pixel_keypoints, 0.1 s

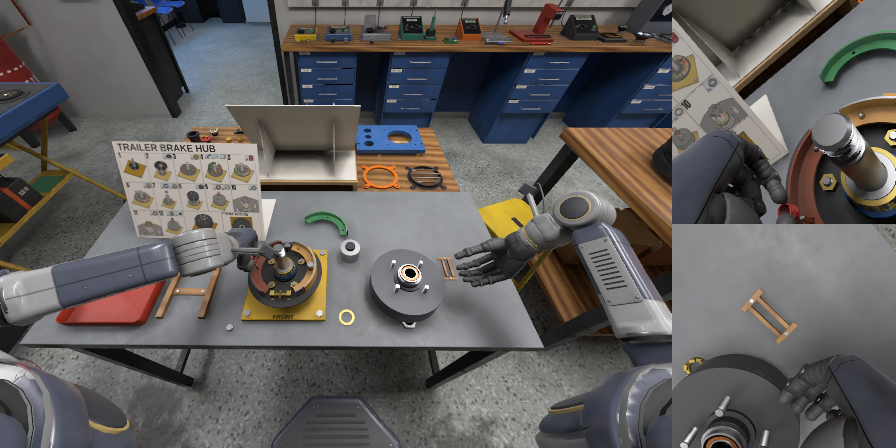R 299 92 608, -90 32 30, 43 52 74, 64, tips 15 8 124, 21 86 126, 4 86 125, -12 86 122, -28 89 109. L -210 92 649, 0 64 77, -1 77 -64, 3, tips 18 -34 106, 18 -58 108, 7 -44 68, -10 -41 60, -22 -40 54. Base. Head 0 50. Camera 676, 0 -64 -77

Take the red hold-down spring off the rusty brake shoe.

R680534501623544496625567505t500500500i500500500m500500500r500500500l500500500 L393519480408565487409558479t500498499i500503499m500500500r500499500l501500499 B500500500
